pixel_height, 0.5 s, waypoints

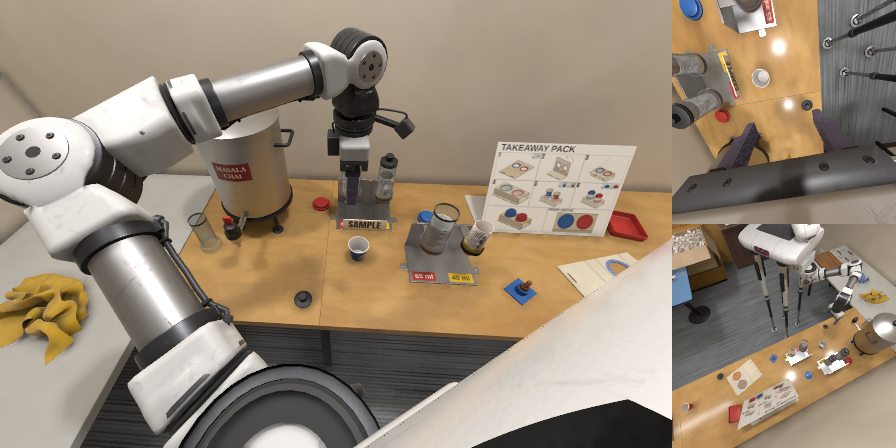R 30 340 414, 0 100 0, 0 0 -100, 77. Base. Camera 702, 0 74 67, 100 0 0

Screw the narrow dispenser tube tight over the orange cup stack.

R312181367500403501500 B501500500
